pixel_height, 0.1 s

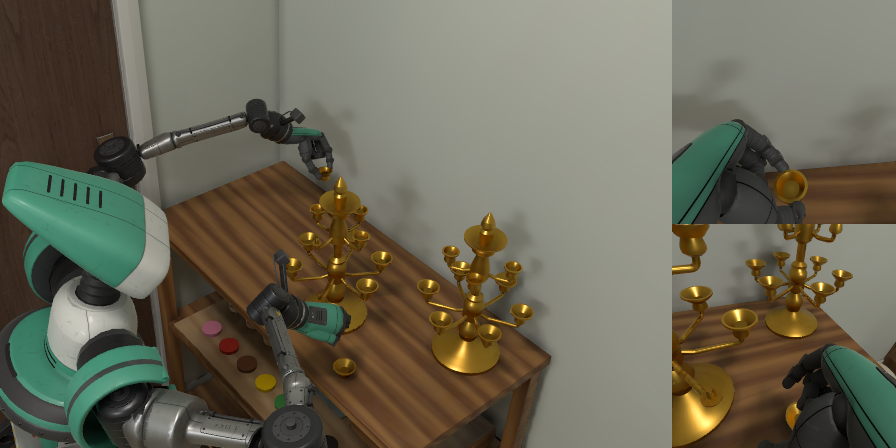R 22 1217 1248, 3 86 51, 100 -2 -2, 38, tips 15 10 124, 15 83 125, 6 43 74, -10 40 66, -22 39 60. L 9 1132 1696, 43 86 -27, -57 3 -82, 19, tips 15 -24 125, 15 -70 125, 7 -45 64, -10 -43 57, -22 -41 52. Base. Camera 1336, 2 61 79, 100 -4 0

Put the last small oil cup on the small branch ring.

R338342090500485500501t500500500i500500500m500500499r500500499l500500500 L317170232499487500485t501492499i501507499m500500500r500500501l500500500 B500500500
